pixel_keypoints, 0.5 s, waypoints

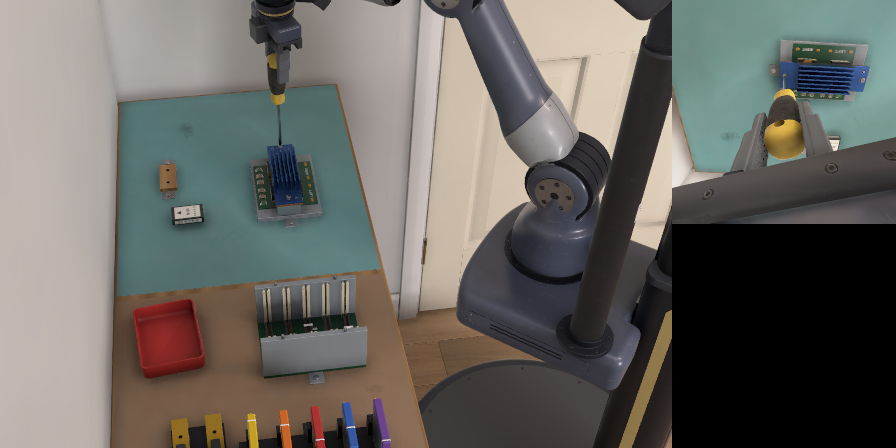R -105 -278 1780, -1 72 69, 47 61 -64, 31. Base. Camera 1245, 0 -72 -69

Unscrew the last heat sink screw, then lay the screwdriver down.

R439185499446268493439275505
